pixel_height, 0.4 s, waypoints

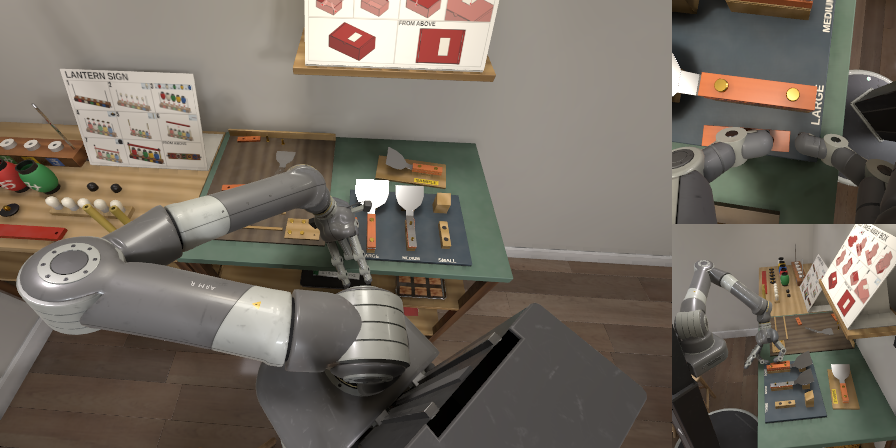R 57 736 444, 45 89 5, 2 4 -100, 20, tips 0 -23 158, 30 125 157, 0 21 160, -30 125 157. Base. Head -40 56. Camera 771, 0 83 56, 100 0 0

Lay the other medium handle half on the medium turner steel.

R355242023t500499500i500500500m500500500r500500500 B500500500
